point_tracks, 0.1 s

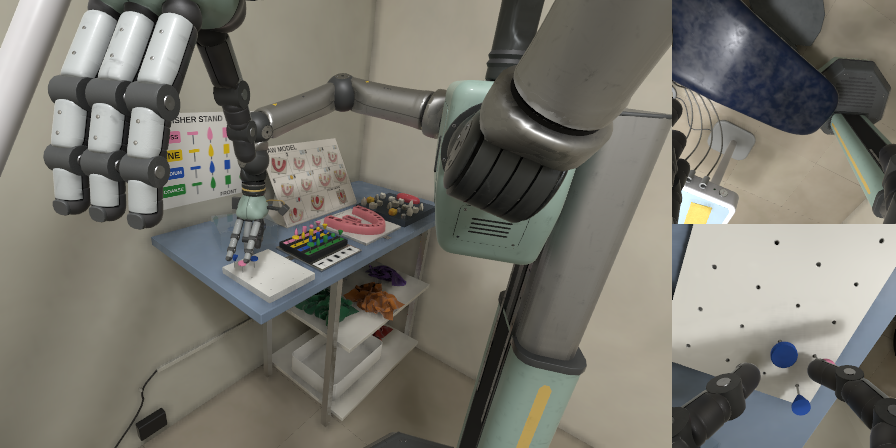R -220 61 947, -7 94 33, -17 31 -94, 31, tips 0 -25 145, 23 103 129, 0 24 147, -23 101 131. L -101 -44 250, -7 92 39, 25 -36 90, 126, tips 0 76 145, 23 -74 147, 0 -74 147, -23 -74 147. Base. Camera 520, 7 -92 -39
0: (252.8, 202.6, 0.908)
1: (256.7, 242.2, 0.971)
2: (249.3, 249.3, 0.923)
3: (0.000, -0.025, 0.145)
4: (0.023, 0.103, 0.129)
5: (0.000, 0.024, 0.147)
6: (-0.023, 0.101, 0.131)
10: (173.9, -45.1, 0.203)
11: (242.8, 144.4, 0.315)
12: (106.7, 189.5, 0.184)
13: (0.000, 0.076, 0.145)
14: (0.023, -0.074, 0.147)
15: (0.000, -0.074, 0.147)
16: (-0.023, -0.074, 0.147)
base: (0.000, 0.000, 0.000)

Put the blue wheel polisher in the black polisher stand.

0: (253.2, 206.9, 0.913)
1: (257.0, 246.0, 0.976)
2: (249.6, 253.4, 0.928)
5: (0.000, 0.023, 0.147)
6: (-0.023, 0.103, 0.128)
10: (174.0, -45.0, 0.203)
11: (242.7, 144.5, 0.315)
12: (106.4, 189.5, 0.184)
